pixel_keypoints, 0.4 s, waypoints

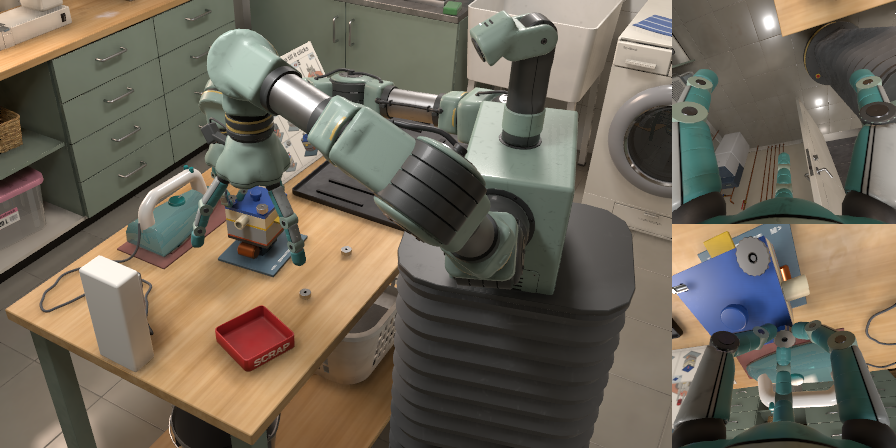R -235 -61 1667, 1 82 57, -96 17 -23, 20, tips 0 -18 147, 17 9 147, -15 8 146. L -106 8 1013, 1 82 57, 28 -55 79, 142, tips 0 82 147, 71 -41 147, -71 -41 147. Base. Camera 1060, 0 -82 -57

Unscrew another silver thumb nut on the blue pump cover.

R390388500398453503392462497t500512494i482492491m517493491 L416392500442461500399559500 B500500500
